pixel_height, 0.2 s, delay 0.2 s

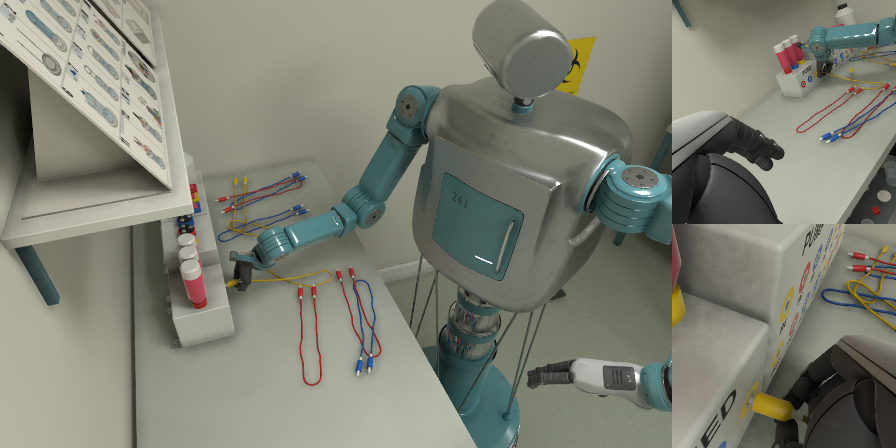R -263 939 867, -38 87 -32, -31 21 93, 0, tips 14 44 106, 19 52 108, 7 45 62. L 390 727 452, -8 92 37, 98 15 -15, 96, tips 15 12 123, 21 -106 124, 4 -106 125. Base. Camera 978, 0 64 77, 100 0 0

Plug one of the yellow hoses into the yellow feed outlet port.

R236287040500500500501t505503496i502495494m500499501 L568384250500500500500 B500500500
